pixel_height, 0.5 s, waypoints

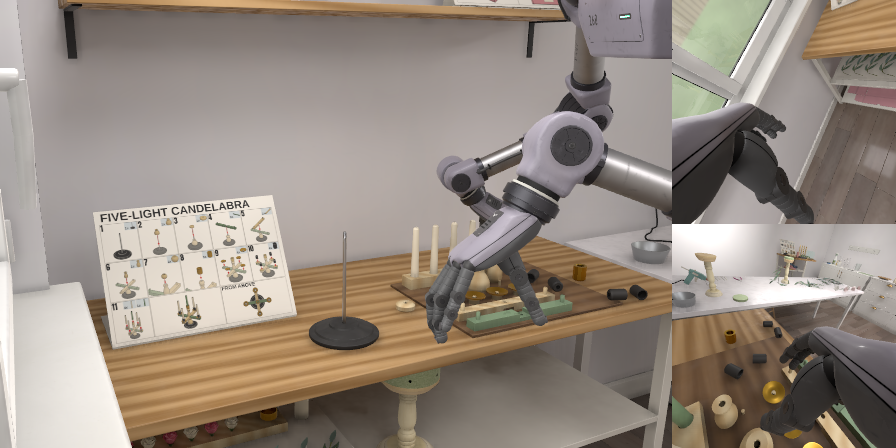R 419 458 1598, 19 91 38, 91 -1 -43, 72, tips 15 4 125, 24 90 126, 5 90 125, -11 40 66, -27 37 59. L 183 315 729, 15 98 -16, 99 -16 -4, 96, tips 15 12 123, 26 -105 124, 5 -106 125, -16 -106 122, -40 -102 103. Base. Camera 618, 0 26 97, 100 0 0

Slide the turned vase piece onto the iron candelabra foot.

R500236160500500500501t500499500i500500500m500499500r500500500l500500500 L487321304500500500500 B451449597
